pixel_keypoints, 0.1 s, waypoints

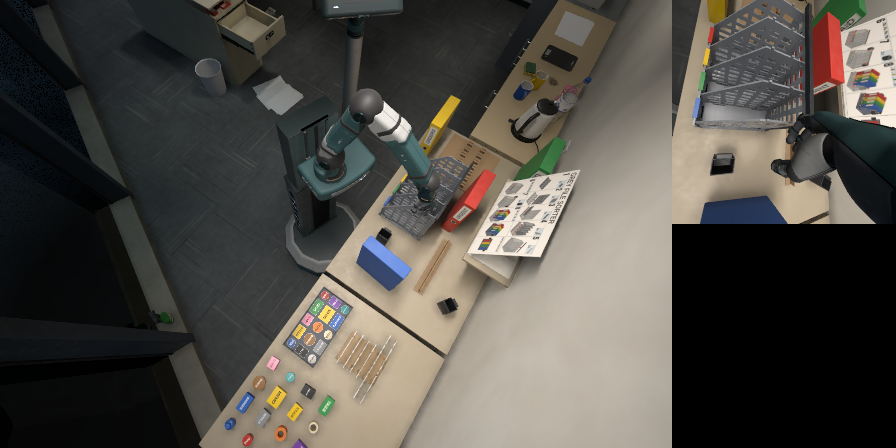R 328 -45 1296, -44 54 72, 86 2 52, 17, tips 16 43 124, 23 74 98, 4 76 104. Base. Camera 2286, 3 -36 -93

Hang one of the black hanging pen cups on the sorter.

R599471497579502489585500491t500499500i500501500m500501500 B500500500
